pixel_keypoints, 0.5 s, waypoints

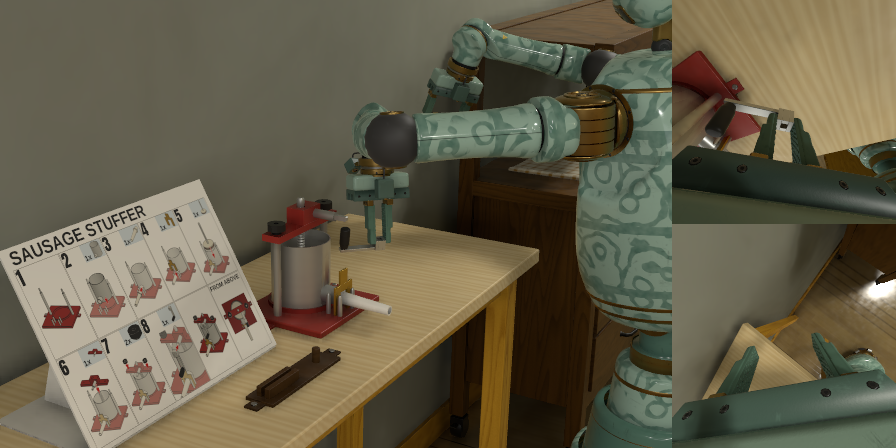R 238 -228 2367, -30 85 44, 92 15 35, 71. L 82 25 1973, 4 99 13, 95 -8 32, 19. Base. Camera 727, 0 -95 -31

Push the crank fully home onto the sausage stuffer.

R621278500 L548428451546513473539518472 B500500500
